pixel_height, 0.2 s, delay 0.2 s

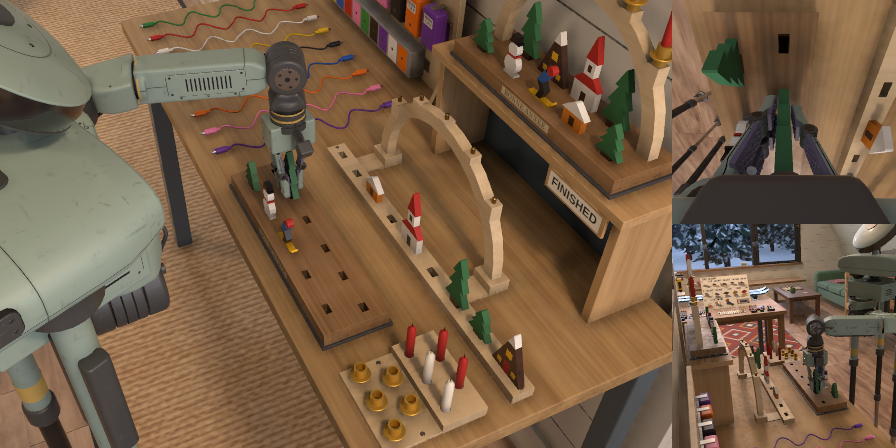R -80 935 1099, 0 100 0, 90 0 43, 18. Base. Camera 1004, 0 69 72, 100 -1 0

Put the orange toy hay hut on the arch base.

R296182095500500500511 B500500500
